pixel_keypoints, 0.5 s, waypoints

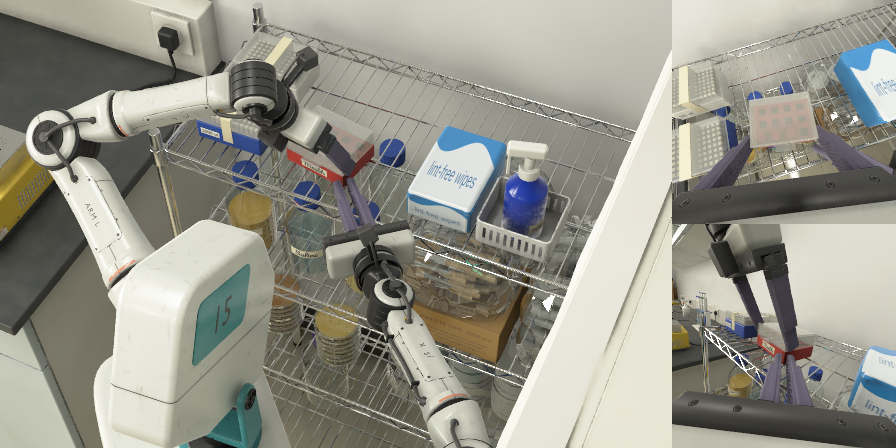R 15 -54 1748, -24 -65 72, 97 -21 13, 9. L -31 -115 1760, 31 28 91, 81 43 -41, 111. Camera 1310, -4 -65 -76

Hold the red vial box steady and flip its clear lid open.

R527522503500449503515444503 L456358496515424495455377495
